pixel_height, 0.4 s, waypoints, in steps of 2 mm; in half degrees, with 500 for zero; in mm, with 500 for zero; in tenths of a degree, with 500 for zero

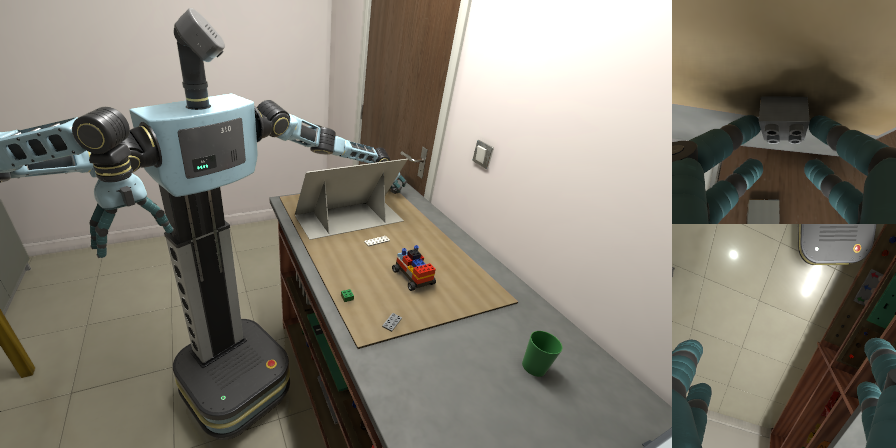R -399 449 643, 0 100 0, 72 0 70, 112, tips 19 -66 131, 19 66 131, -19 66 131, -19 -66 131. L 327 794 1625, 48 79 39, -62 0 78, 33, tips 19 25 130, 19 -24 130, -19 -24 130, -19 24 130. Base. Camera 1702, 2 53 85, 100 -4 0

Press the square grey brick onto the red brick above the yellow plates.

R132234627500500500500i500500500m500500500 L396185454500500500495t500498500i500501500m500501500r500499500 B500500500
